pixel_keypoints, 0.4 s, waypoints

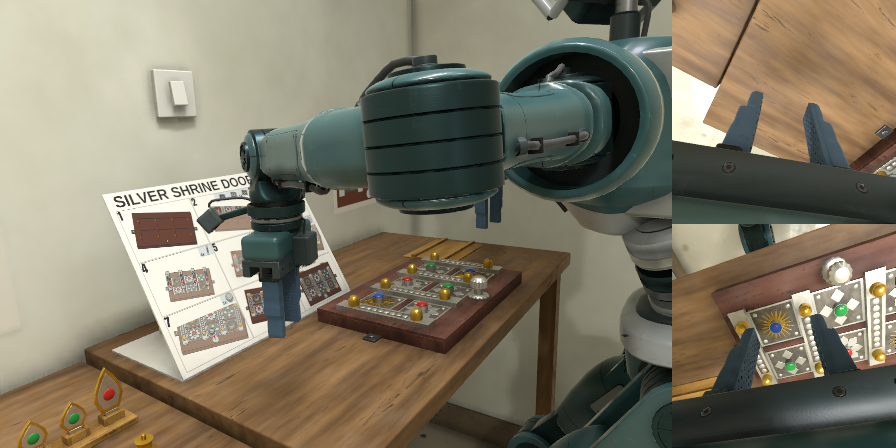R 293 -9 950, 5 98 21, -65 19 -73, 50. L -65 122 629, 5 98 21, 29 -21 93, 40. Base. Camera 359, -5 -98 -21

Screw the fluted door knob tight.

R659391588657471592660481582 L441504500 B500500500
